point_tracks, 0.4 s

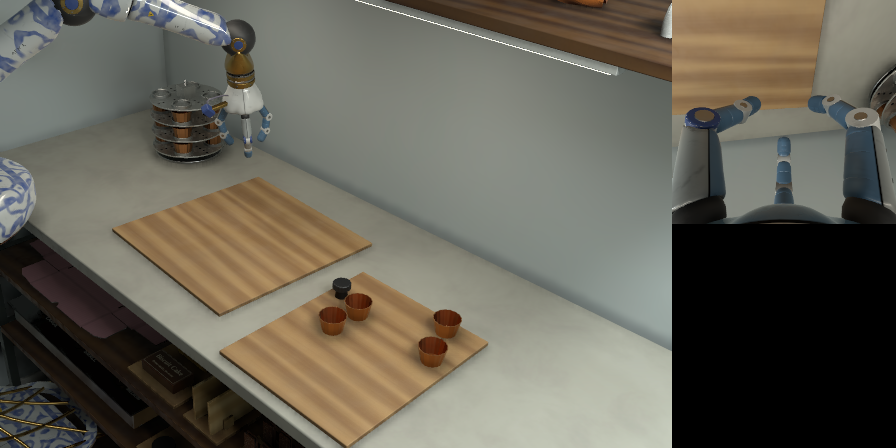R -201 -183 1812, 0 79 61, -19 -60 78, 62, tips 0 -38 146, 34 20 147, -34 20 146. Base. Camera 917, 4 -86 -50
0: (241.3, 93.7, 1.738)
1: (247.2, 151.1, 1.780)
2: (243.5, 131.9, 1.844)
3: (0.000, -0.038, 0.146)
4: (0.034, 0.020, 0.147)
5: (-0.034, 0.020, 0.146)
base: (0.000, 0.000, 0.000)

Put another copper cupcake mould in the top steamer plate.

0: (241.2, 93.6, 1.739)
1: (247.2, 150.9, 1.781)
2: (243.4, 131.8, 1.844)
4: (0.034, 0.019, 0.147)
base: (0.000, -0.010, 0.000)
